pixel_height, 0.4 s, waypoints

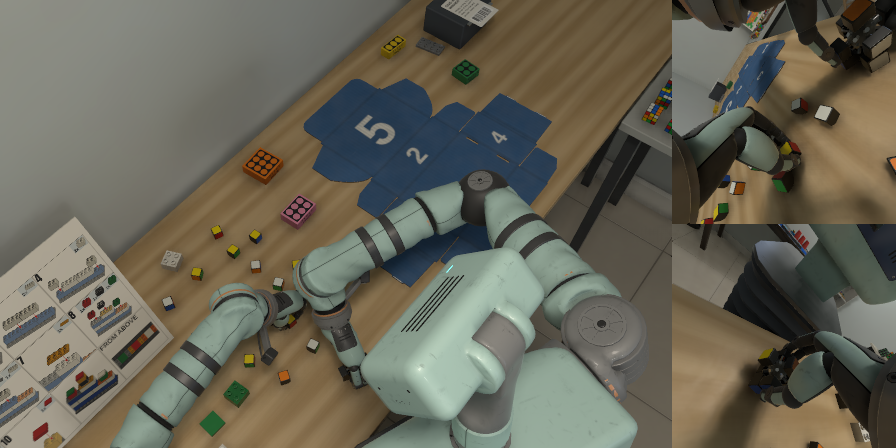R 18 1151 440, 1 100 -1, 38 -1 -92, 45, tips 14 11 104, 21 73 105, 5 62 104. L -95 1169 535, -5 100 4, -73 0 -69, 7, tips 13 -26 105, 13 -55 105, 6 -36 62. Base. Camera 1185, -1 84 54, 100 1 0

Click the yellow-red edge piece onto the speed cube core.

R351366033499500501483t501525495i497479498m500497501 L290311045507488509493t501489496i502510496m500500497 B500500500
